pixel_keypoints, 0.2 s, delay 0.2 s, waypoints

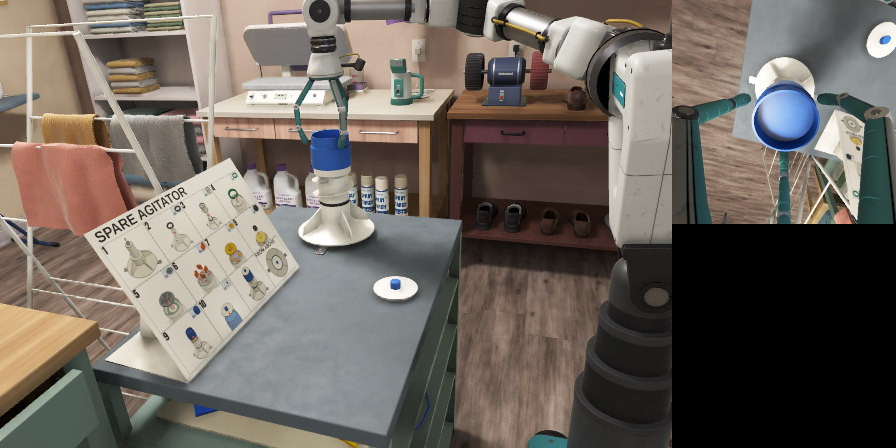R -14 -210 1283, 7 91 40, -56 37 -74, 108, tips 0 -60 199, 52 30 200, -52 30 199. Base. Camera 586, -7 -91 -41

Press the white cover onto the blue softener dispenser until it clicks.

R489282492507348494476367490t500501500i500500500m500500500 B500500500
